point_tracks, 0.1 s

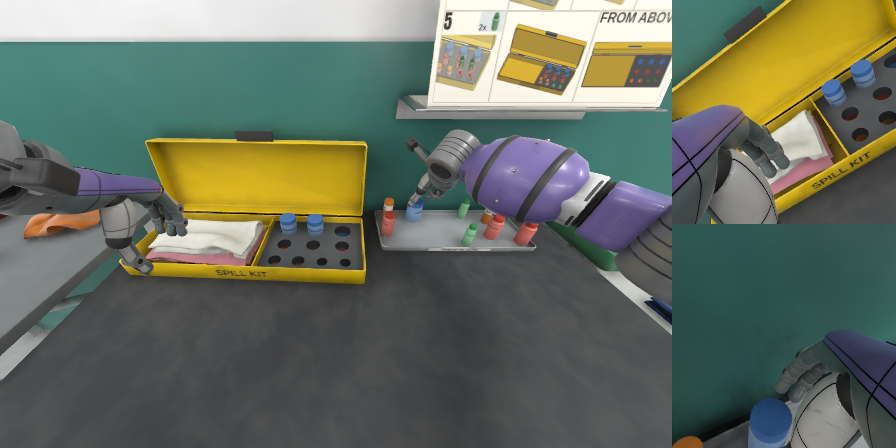R 233 -73 624, -26 53 81, 76 -40 51, 55, tips 15 12 124, 24 82 125, 6 82 125, -10 41 66. L -253 31 326, 0 79 62, -1 62 -79, 60, tips 15 -9 124, 21 -84 125, 4 -84 125, -13 -85 121. Base. Head 0 38. Camera 417, 0 -79 -62
0: (447.1, 164.8, 0.527)
1: (410.7, 201.5, 0.605)
2: (425.8, 192.3, 0.643)
3: (0.015, 0.012, 0.124)
4: (0.024, 0.082, 0.125)
5: (0.006, 0.082, 0.125)
6: (-0.010, 0.041, 0.066)
10: (109.8, 166.5, 0.252)
11: (142.2, 265.2, 0.294)
12: (176.7, 226.9, 0.357)
13: (0.015, -0.009, 0.124)
14: (0.021, -0.084, 0.125)
15: (0.004, -0.084, 0.125)
16: (-0.013, -0.085, 0.121)
base: (0.000, 0.000, 0.000)
head: (-0.002, 0.663)

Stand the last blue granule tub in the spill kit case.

0: (445.8, 163.8, 0.538)
1: (410.1, 199.9, 0.616)
2: (425.1, 190.9, 0.654)
10: (109.9, 166.5, 0.252)
11: (142.2, 265.3, 0.294)
12: (176.8, 226.9, 0.357)
15: (0.004, -0.085, 0.125)
